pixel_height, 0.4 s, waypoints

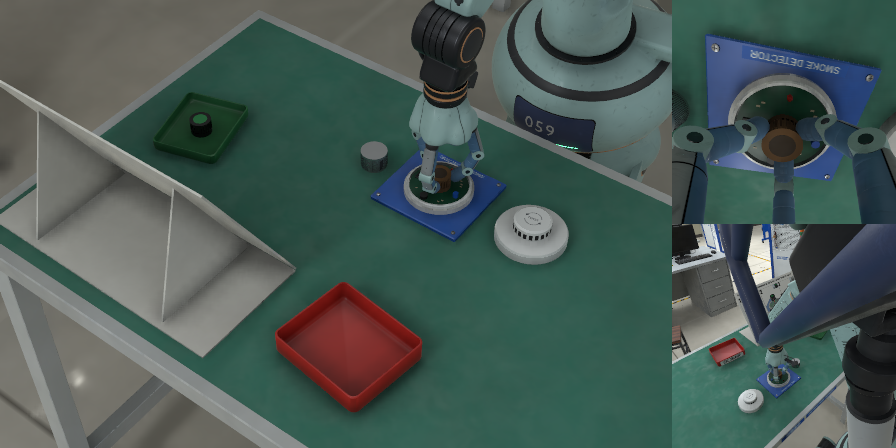R 124 1133 1191, 0 100 0, 54 0 -84, 28, tips 0 -22 145, 17 10 145, -20 11 145. Base. Camera 1172, -2 72 69, 100 3 0

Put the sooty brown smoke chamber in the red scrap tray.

R440166054500500500485t500512495i484491492m517489491 B500500500
